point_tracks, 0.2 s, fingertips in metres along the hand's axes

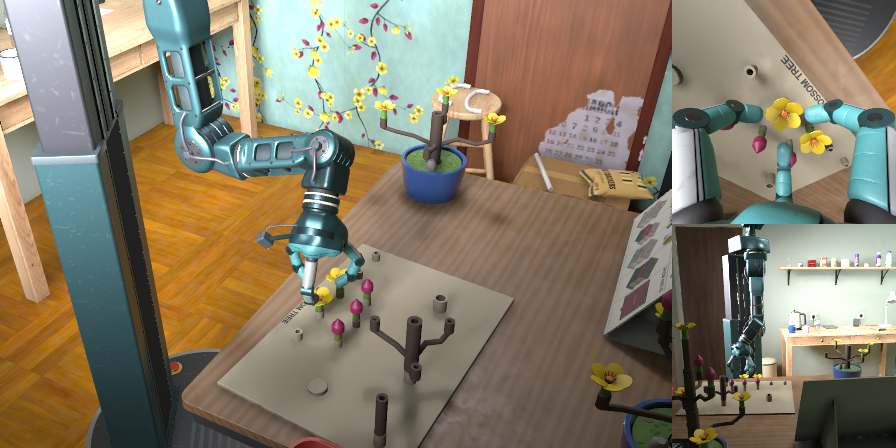R -28 113 1194, 0 84 55, 27 -53 81, 53, tips 0 -35 140, 30 17 139, -30 17 139. Base. Camera 824, 0 -83 -55
0: (317.9, 230.4, 1.128)
1: (312.9, 300.4, 1.165)
2: (324.8, 275.1, 1.223)
3 thumb: (0.000, -0.035, 0.140)
4 index: (0.030, 0.017, 0.139)
5 middle: (-0.030, 0.017, 0.139)
base: (0.000, 0.000, 0.000)

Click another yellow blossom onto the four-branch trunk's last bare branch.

0: (317.5, 239.8, 1.141)
1: (312.5, 308.7, 1.177)
2: (324.3, 283.1, 1.236)
5 middle: (-0.030, 0.018, 0.139)
